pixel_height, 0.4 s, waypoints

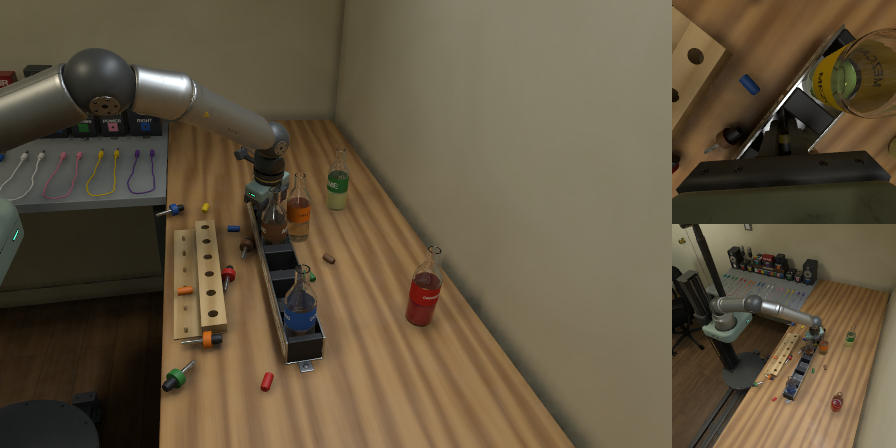R -121 615 977, -8 99 14, 50 -8 86, 13. Base. Camera 655, 5 53 85, 100 -9 0

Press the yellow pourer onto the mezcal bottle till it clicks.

R264221030 B500500500
